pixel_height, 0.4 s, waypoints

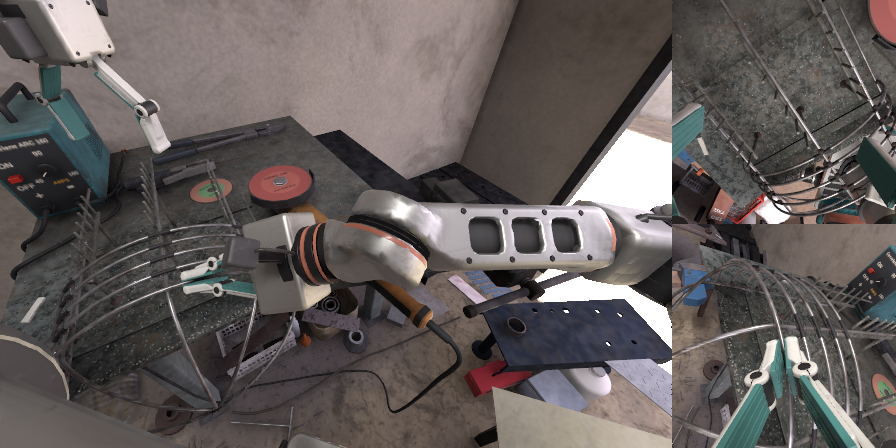R -185 301 206, -88 45 14, -23 -67 70, 4. L -337 198 388, 0 100 0, 97 0 -26, 144. Camera 445, 0 69 72, 100 0 0

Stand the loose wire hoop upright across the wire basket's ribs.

R199278146500500500512 L120143248
